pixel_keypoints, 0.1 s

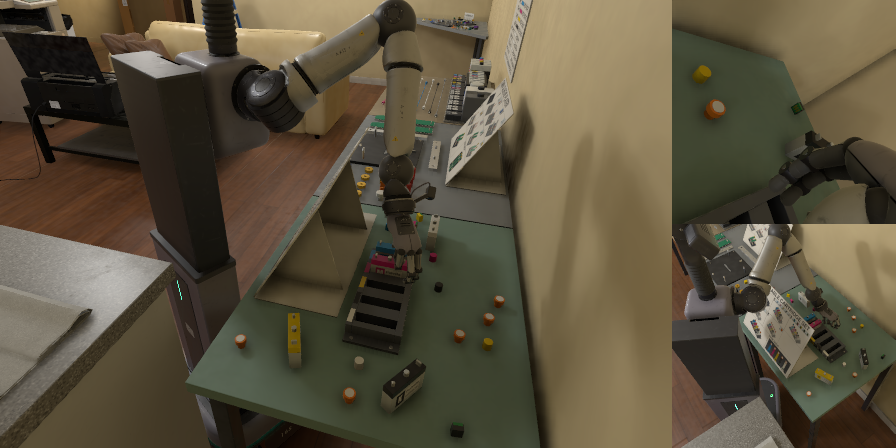R 141 93 832, -5 83 55, 19 55 -82, 42, tips 13 12 105, 20 66 105, 6 66 105, -8 33 55. Base. Camera 1465, 2 -83 -56

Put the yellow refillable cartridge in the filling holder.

R581515444563579443581603454t500501499i500500500m500500499r500500501 B500500500
